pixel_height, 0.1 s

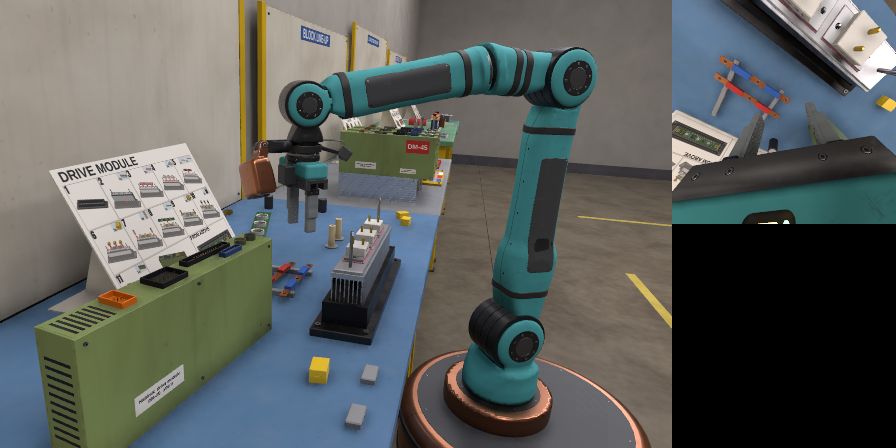R -57 270 921, 0 100 -1, 54 -1 -84, 58. Camera 433, 1 28 96, 100 -4 0

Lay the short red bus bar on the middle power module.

R277236120501546500500
